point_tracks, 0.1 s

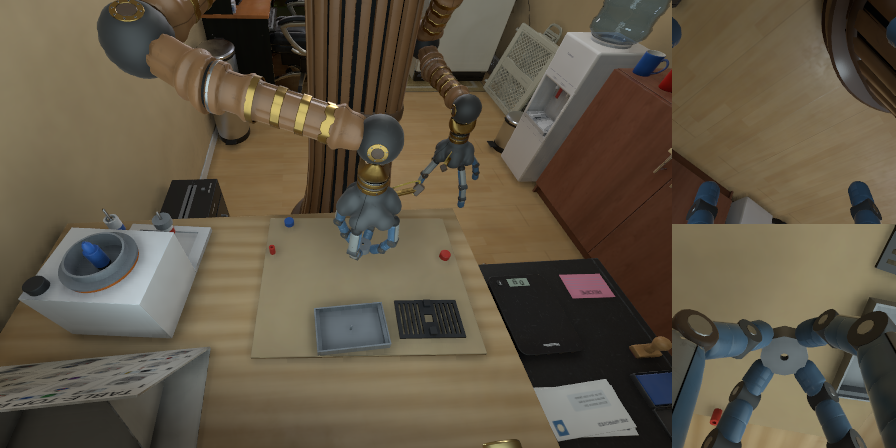R 64 45 735, -3 66 75, -45 67 -60, 33, tips 0 -26 178, 26 0 178, 0 26 179, -26 -1 179. L 395 -150 1121, 7 64 76, -97 21 -9, 195, tips 0 110 179, 110 0 179, 0 -110 179, -110 0 179. Base. Camera 1492, 4 -65 -76
0: (367.7, 206.6, 0.645)
1: (366.5, 234.4, 0.751)
2: (357.6, 250.2, 0.719)
3: (0.000, -0.026, 0.178)
4: (0.026, 0.000, 0.178)
5: (0.000, 0.026, 0.179)
6: (-0.026, -0.001, 0.179)
10: (452.9, 153.7, 1.029)
11: (416.9, 186.9, 1.111)
12: (473.6, 175.1, 1.131)
13: (0.000, 0.110, 0.179)
14: (0.110, 0.000, 0.179)
15: (0.000, -0.110, 0.179)
16: (-0.110, 0.000, 0.179)
base: (0.000, 0.000, 0.000)

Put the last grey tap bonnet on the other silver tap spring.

0: (343.2, 200.1, 0.634)
1: (342.9, 230.7, 0.737)
2: (337.4, 242.8, 0.713)
3: (0.000, -0.013, 0.172)
4: (0.009, 0.000, 0.169)
5: (-0.001, 0.008, 0.169)
6: (-0.007, -0.001, 0.169)
10: (452.9, 153.7, 1.030)
11: (416.9, 186.9, 1.111)
12: (473.6, 175.1, 1.131)
